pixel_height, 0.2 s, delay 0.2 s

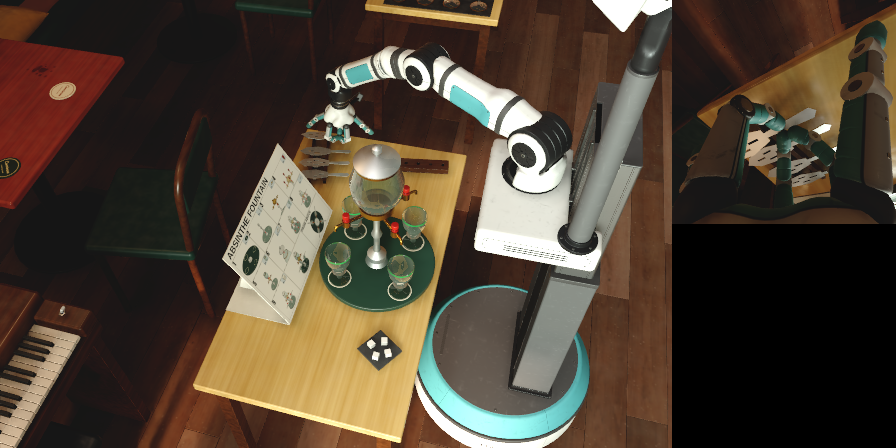R -65 1575 1633, -5 100 0, -13 0 -99, 8, tips 0 -11 133, 104 -34 137, 7 10 132, -7 9 133, -107 -35 133. Base. Camera 1609, -4 78 62, 100 5 0

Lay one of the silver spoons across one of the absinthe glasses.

R337135058501532500492t500503498i502499499m499497498r502497498l500500500
